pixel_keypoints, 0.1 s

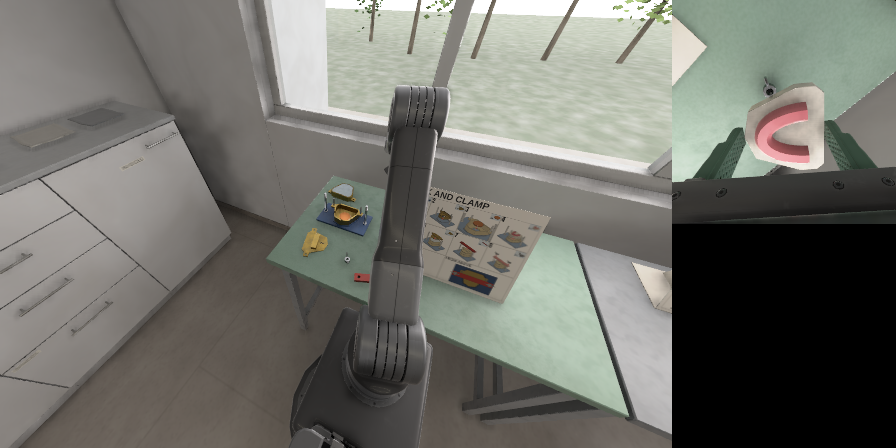R 277 -149 967, 3 54 84, -47 -73 49, 83. Base. Camera 1564, 0 -68 -73

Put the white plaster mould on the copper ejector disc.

R559413485557454495548430487 B500500500
